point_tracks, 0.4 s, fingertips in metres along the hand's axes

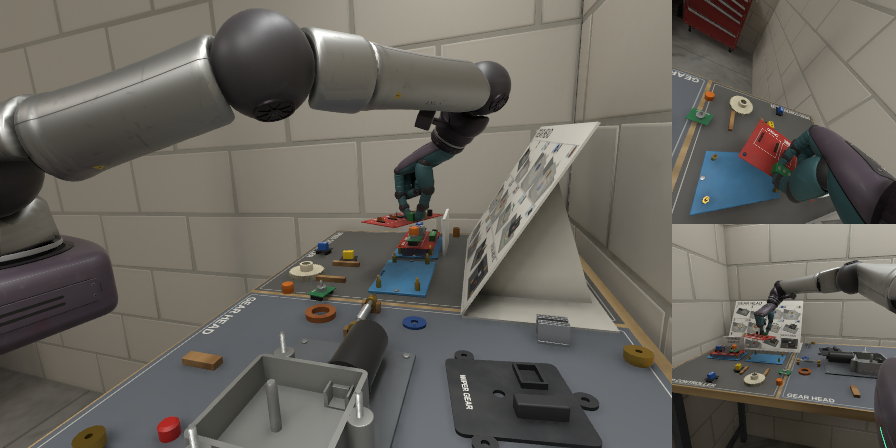R 145 -21 680, 4 96 27, -63 -18 75, 1, tips 16 36 124, 17 59 125, 6 45 63, -10 43 56, -22 41 51. Camera 263, -7 -97 -22
0: (414.0, 145.7, 0.647)
1: (417.5, 212.6, 0.672)
2: (408.4, 210.7, 0.688)
3 thumb: (0.016, 0.036, 0.124)
4 index: (0.017, 0.059, 0.125)
5 middle: (0.006, 0.045, 0.063)
6 ring: (-0.010, 0.043, 0.056)
7 little: (-0.022, 0.041, 0.051)

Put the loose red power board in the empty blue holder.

0: (423.2, 184.0, 0.638)
1: (426.1, 249.6, 0.667)
2: (414.9, 248.3, 0.675)
3 thumb: (0.020, 0.052, 0.119)
4 index: (0.019, 0.043, 0.119)
7 little: (-0.021, 0.041, 0.051)
